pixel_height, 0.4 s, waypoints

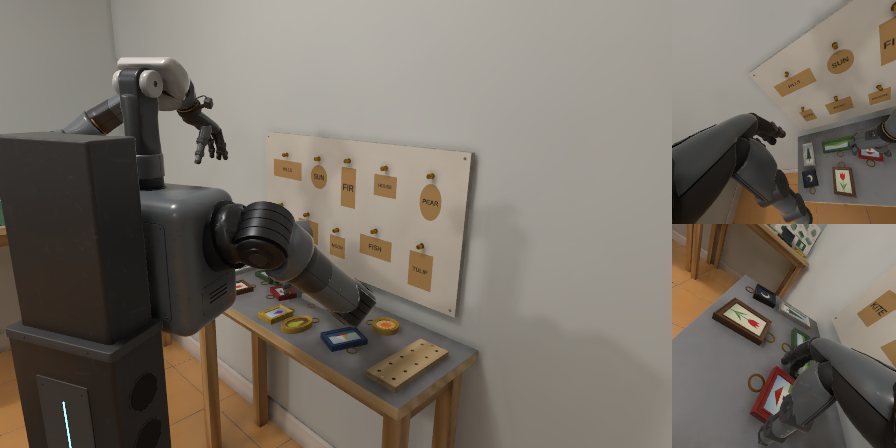R -163 561 1312, 1 100 -1, -47 1 88, 89, tips 17 -6 124, 28 100 125, 6 99 125, -13 40 67. L -358 161 1294, 0 100 0, -32 0 -95, 96, tips 17 13 122, 29 -106 123, 6 -107 125, -18 -107 121. Base. Camera 596, 1 26 96, 100 -2 0

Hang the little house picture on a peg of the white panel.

R279290014501501500499t500501500i500499500m500501500r500500500 L209156435 B500500500
